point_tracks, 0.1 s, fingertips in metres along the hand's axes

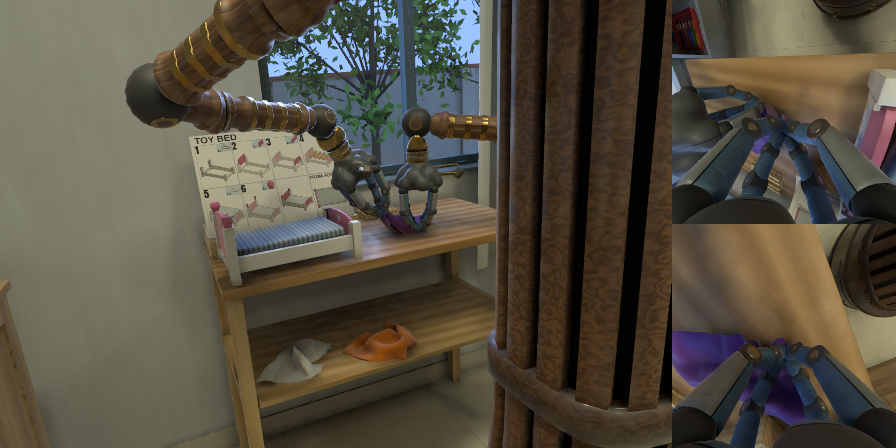R 234 4 1275, 8 96 26, -81 21 -54, 2, tips 0 -8 178, 9 2 179, 0 13 179, -14 2 178. L 114 -38 1214, 54 75 38, -30 59 -75, 0, tips 0 10 179, 12 2 179, 0 -10 181, -11 -2 180. Base. Camera 1144, -8 -96 -26
0: (417.1, 182.4, 1.244)
1: (421.1, 223.8, 1.281)
2: (415.5, 225.4, 1.269)
3 thumb: (0.000, -0.008, 0.178)
4 index: (0.009, 0.002, 0.179)
5 middle: (0.000, 0.013, 0.179)
6 ring: (-0.014, 0.002, 0.178)
10: (354.1, 173.0, 1.168)
11: (376.7, 210.8, 1.207)
12: (378.4, 206.5, 1.222)
13 thumb: (0.000, 0.010, 0.179)
14 index: (0.012, 0.002, 0.179)
15 middle: (0.000, -0.010, 0.181)
16 ring: (-0.011, -0.002, 0.180)
base: (0.000, 0.000, 0.000)

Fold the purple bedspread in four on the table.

0: (417.5, 175.0, 1.240)
1: (421.3, 216.7, 1.277)
2: (416.2, 218.2, 1.266)
3 thumb: (0.000, 0.012, 0.165)
4 index: (-0.021, 0.000, 0.158)
5 middle: (0.000, -0.016, 0.158)
6 ring: (0.014, 0.000, 0.160)
10: (353.4, 166.9, 1.164)
11: (376.1, 205.1, 1.202)
12: (377.9, 200.9, 1.217)
13 thumb: (0.000, -0.011, 0.165)
14 index: (-0.019, 0.000, 0.158)
15 middle: (0.000, 0.023, 0.156)
16 ring: (0.020, 0.000, 0.157)
